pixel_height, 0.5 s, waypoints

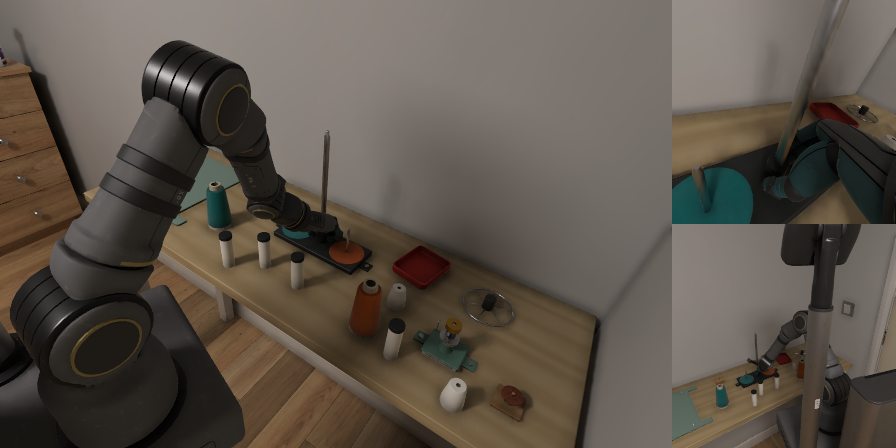R 1 535 701, 0 87 50, 100 0 0, 25, tips 12 21 105, 17 58 106, 3 58 105. Camera 569, 4 58 81, 100 -6 0

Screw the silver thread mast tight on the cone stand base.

R321233034500500500478t502524493i500482495m500490497
